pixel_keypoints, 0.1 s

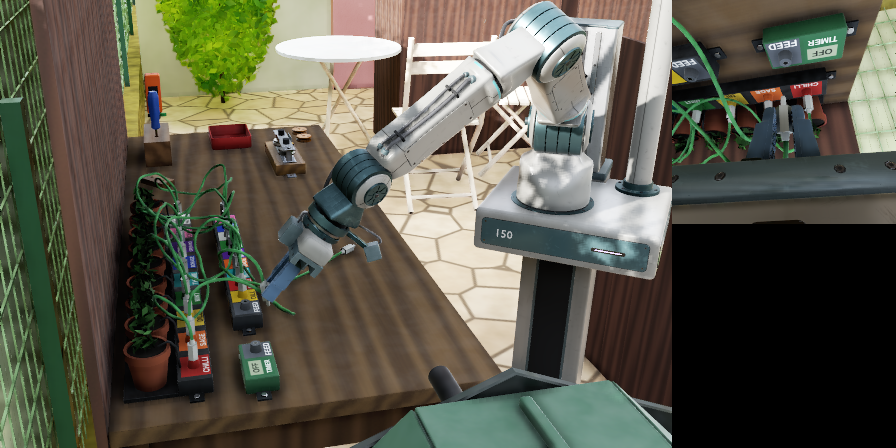R -100 100 1205, -62 74 25, 10 40 -91, 15. Base. Camera 699, 0 -92 -39

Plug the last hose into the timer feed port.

R476539516423616500425626511 B500500500
